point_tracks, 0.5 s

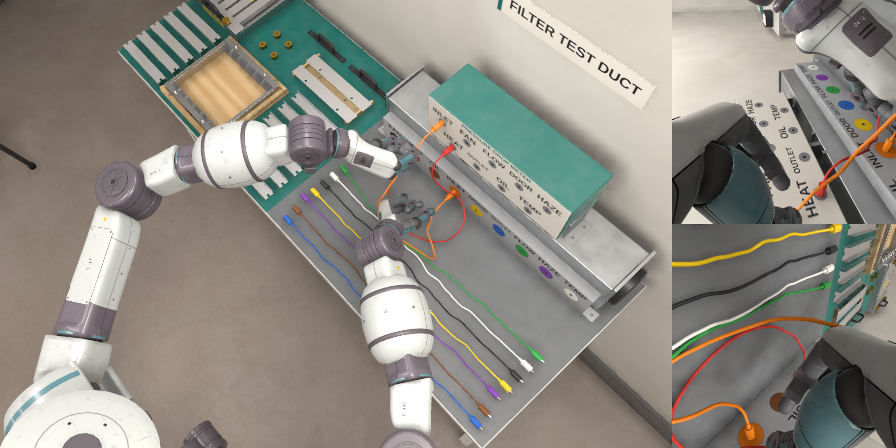R 220 -39 1491, 84 -25 48, -54 -48 69, 10, tips 21 37 153, 23 80 155, 9 54 93. L 163 -178 1367, 67 -38 64, -70 -62 36, 9, tips 21 -37 153, 23 -79 155, 9 -54 88. Base. Camera 1479, -12 -40 -91
0: (383.6, 219.2, 1.434)
1: (425.3, 210.4, 1.481)
2: (417.7, 204.9, 1.502)
3: (0.021, 0.037, 0.153)
4: (0.023, 0.080, 0.155)
5: (0.009, 0.054, 0.093)
10: (372.5, 162.9, 1.290)
11: (400.2, 143.0, 1.372)
12: (409.5, 150.2, 1.362)
13: (0.021, -0.037, 0.153)
14: (0.023, -0.079, 0.155)
15: (0.009, -0.054, 0.088)
base: (0.000, 0.000, 0.000)

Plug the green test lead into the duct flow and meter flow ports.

0: (362.8, 241.2, 1.369)
1: (409.8, 237.1, 1.407)
2: (403.6, 229.3, 1.428)
3: (0.022, 0.036, 0.154)
10: (356.7, 184.4, 1.308)
11: (373.6, 158.5, 1.398)
12: (384.9, 163.0, 1.390)
13: (0.022, -0.037, 0.153)
14: (0.023, -0.079, 0.154)
15: (0.009, -0.054, 0.092)
